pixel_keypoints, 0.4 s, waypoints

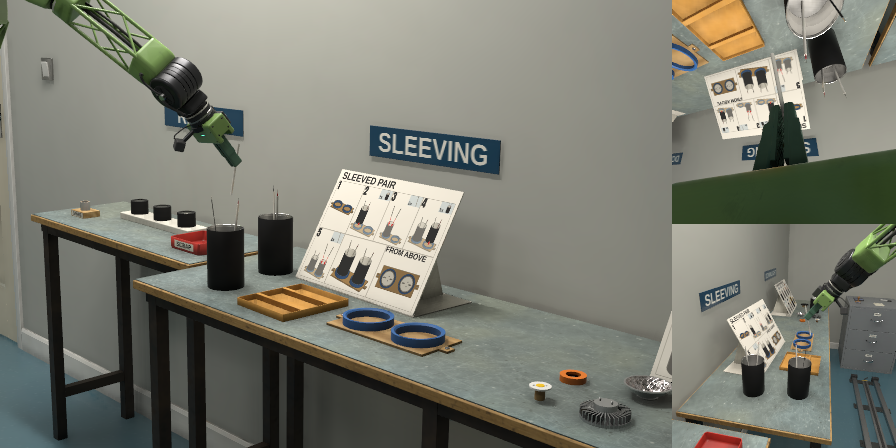R -227 -135 2206, 52 73 45, -57 -9 81, 4. Base. Camera 627, 1 -98 -21

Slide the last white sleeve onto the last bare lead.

R335367520377406526374406523 B500500500
